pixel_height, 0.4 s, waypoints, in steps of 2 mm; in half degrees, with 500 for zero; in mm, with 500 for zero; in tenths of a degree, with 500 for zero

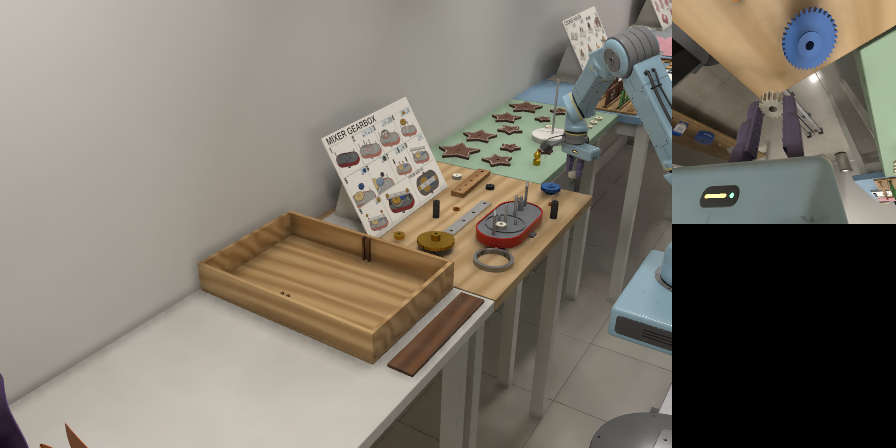R 649 775 1805, 0 100 0, -50 0 87, 23. Base. Camera 1702, -2 46 89, 100 4 0

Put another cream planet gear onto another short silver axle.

R559167480499526501490 B500500500
